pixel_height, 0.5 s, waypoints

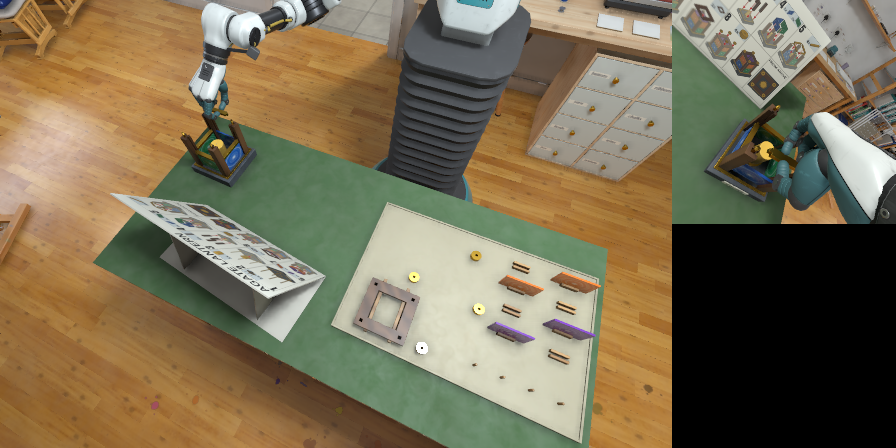R -352 654 703, -11 99 1, -45 -4 -89, 2, tips 17 34 106, 20 57 108, 7 45 62, -10 43 56, -22 42 51. Base. Camera 823, -3 88 47, 100 4 0

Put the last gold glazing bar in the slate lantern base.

R221118149500500501498t501506498i501493496m500499501r500500500l500500500 B500500500
